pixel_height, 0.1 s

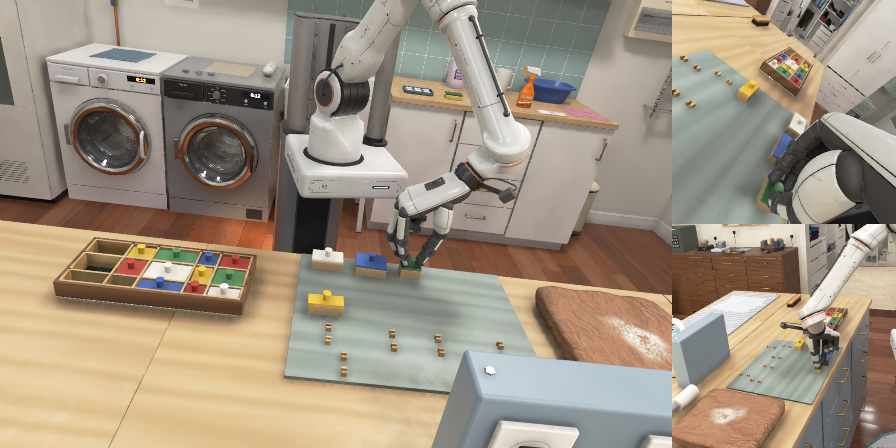R 230 523 850, 0 100 -1, -100 0 0, 7, tips 21 49 177, 34 78 179, 9 77 178, -14 57 93, -30 55 84. Base. Camera 579, 6 48 88, 99 -12 0

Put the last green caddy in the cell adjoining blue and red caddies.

R411255057500500500493t502518494i498492497m499493497r500500496l501500497 B500500500
